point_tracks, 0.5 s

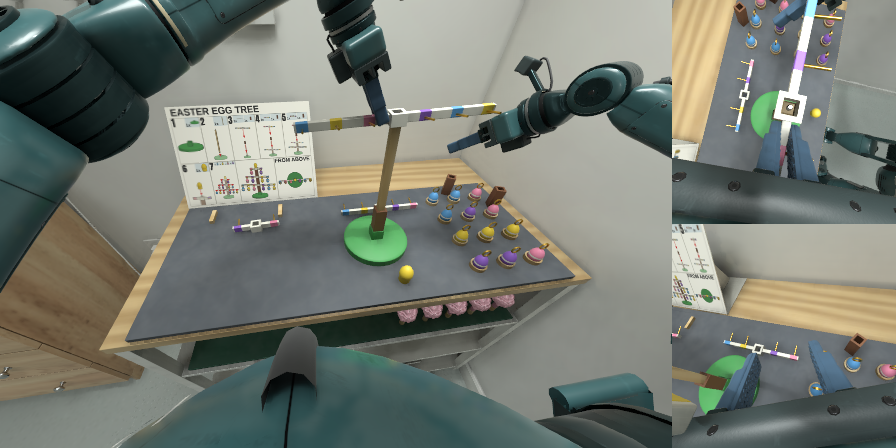R 285 -180 502, -41 4 91, 83 -39 39, 56. L 76 -187 385, 43 61 67, 14 69 -71, 9. Base. Camera 1338, 0 -72 -70
0: (525.7, 117.7, 0.393)
1: (451.6, 146.8, 0.488)
2: (472.2, 138.5, 0.517)
10: (353.2, 31.7, 0.304)
11: (381.6, 117.0, 0.375)
12: (376.9, 111.2, 0.395)
base: (0.000, 0.000, 0.000)

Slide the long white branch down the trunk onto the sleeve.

0: (525.8, 117.4, 0.393)
1: (451.6, 146.7, 0.487)
2: (472.3, 138.4, 0.517)
10: (354.3, 35.0, 0.306)
11: (380.4, 118.9, 0.380)
12: (377.2, 114.7, 0.395)
